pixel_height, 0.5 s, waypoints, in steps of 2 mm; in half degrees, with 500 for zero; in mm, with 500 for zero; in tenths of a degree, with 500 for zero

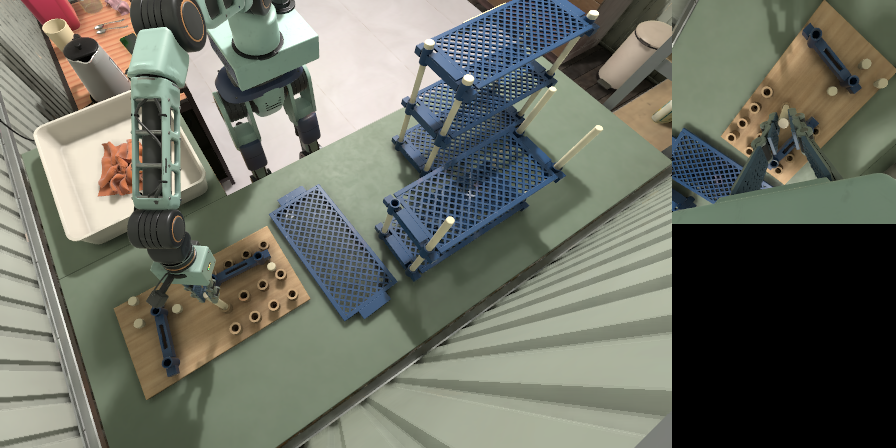R -290 784 169, -1 98 -18, -100 0 6, 18. Base. Camera 1738, 1 91 41, 100 -1 0

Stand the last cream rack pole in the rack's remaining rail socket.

R207294477500499500482 B500500500
